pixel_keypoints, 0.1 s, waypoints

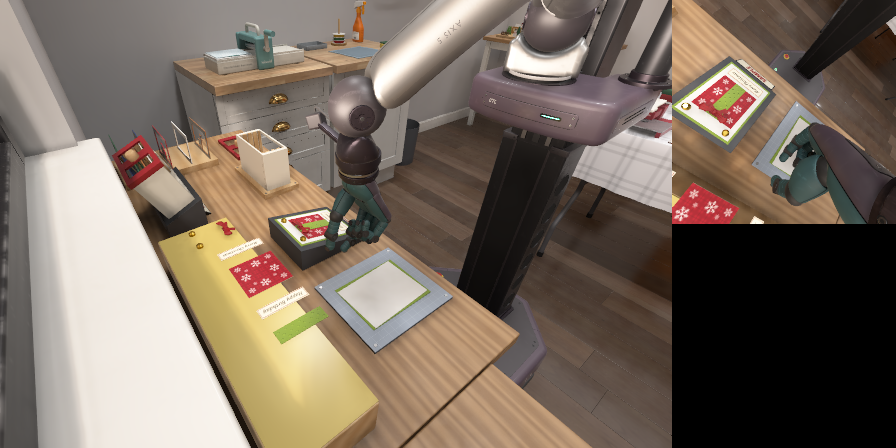R 6 35 590, -43 87 25, 67 12 73, 12, tips 15 28 124, 16 65 125, 6 44 73, -10 40 65, -21 39 59. Base. Camera 486, 0 -80 -60

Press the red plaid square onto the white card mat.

R514439517474528503484532498t500501500i500499500m500500500r500500500l500500500 B500500500
